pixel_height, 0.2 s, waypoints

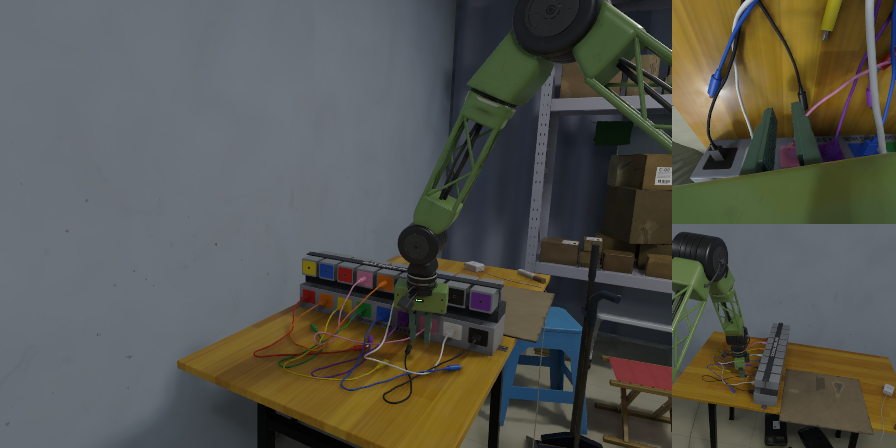R 196 437 935, 4 99 11, -94 0 33, 20. Base. Camera 472, 0 18 98, 100 -1 0

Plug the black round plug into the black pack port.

R419343030499499500500 B500500500
